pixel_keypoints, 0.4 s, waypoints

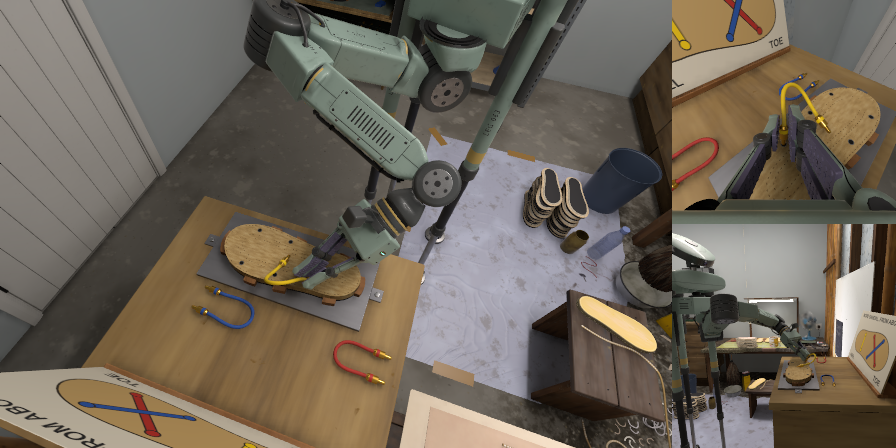R -42 84 582, -78 59 19, -45 -75 48, 10. Camera 1438, 5 -56 -82

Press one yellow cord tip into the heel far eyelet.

R531514509477584513471569505
